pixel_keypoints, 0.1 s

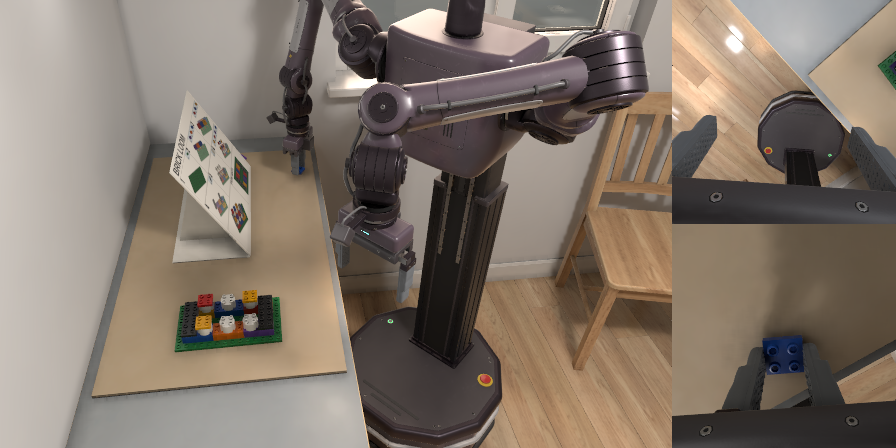R -114 -171 1660, -3 78 63, 38 -57 73, 31. L 59 84 887, 0 78 62, -75 -41 51, 110. Base. Camera 1730, 0 -78 -62

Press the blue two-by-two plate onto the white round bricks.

R461375472459431481462425467 L538488500 B500500500
